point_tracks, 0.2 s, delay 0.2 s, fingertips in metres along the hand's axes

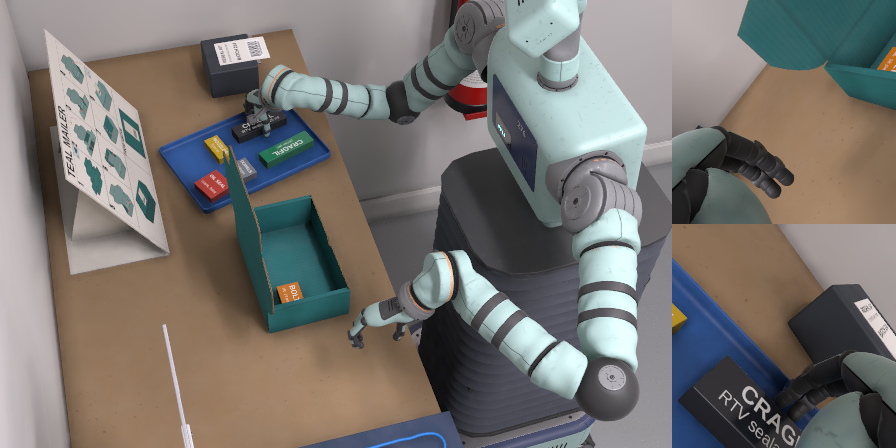R -168 -219 2119, -2 64 77, -52 -66 54, 52, tips 12 7 105, 18 72 105, 3 72 105. L 72 191 1636, -2 64 77, 99 -8 10, 50, tips 13 -9 104, 18 -70 106, 3 -71 105. Base. Camera 2307, 2 -64 -77
0: (255.4, 81.6, 2.026)
1: (265.9, 132.9, 2.099)
2: (250.1, 113.1, 2.138)
3 thumb: (0.012, 0.007, 0.105)
4 index: (0.018, 0.072, 0.105)
5 middle: (0.003, 0.072, 0.105)
10: (381.8, 294.9, 1.544)
11: (397.7, 334.5, 1.639)
12: (357.0, 338.1, 1.633)
13 thumb: (0.013, -0.009, 0.104)
14 index: (0.018, -0.070, 0.106)
15 middle: (0.003, -0.071, 0.105)
base: (0.000, 0.000, 0.000)

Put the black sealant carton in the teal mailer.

0: (255.4, 81.8, 2.027)
1: (264.8, 131.8, 2.102)
2: (251.2, 114.8, 2.136)
3 thumb: (0.012, 0.012, 0.105)
4 index: (0.018, 0.067, 0.105)
5 middle: (0.003, 0.066, 0.105)
10: (381.9, 294.7, 1.544)
11: (397.9, 334.4, 1.639)
12: (357.0, 338.0, 1.632)
14 index: (0.018, -0.070, 0.105)
